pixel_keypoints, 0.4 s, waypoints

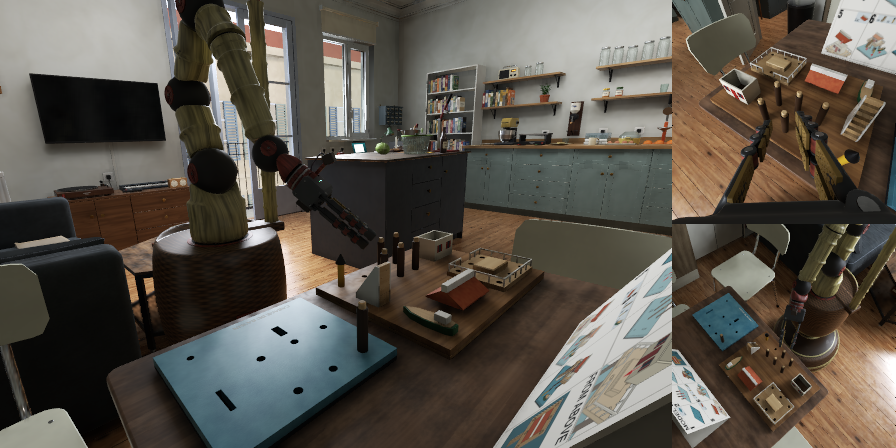R 64 20 765, 77 64 -1, -21 25 -94, 38. Camera 1062, -3 -97 -25

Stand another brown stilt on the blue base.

R504487503545532501542543501
